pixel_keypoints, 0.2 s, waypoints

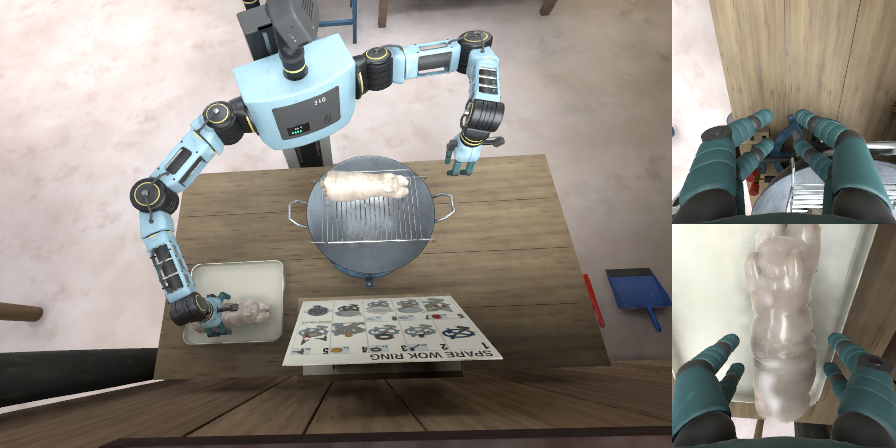R -361 291 995, 6 35 94, 16 92 -35, 92, tips 18 -55 131, 19 54 131, -19 54 131, -19 -55 132. L 354 -172 926, 6 35 93, 1 94 -35, 22, tips 19 19 131, 19 -19 131, -19 -19 131, -19 19 131. Base. Camera 1831, -5 -35 -93

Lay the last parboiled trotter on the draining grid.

R374630524389607522390665520t500500500i500500500m500500500r500500500 L631376500618423498616401502i500500500m500500500r500499500 B500500500
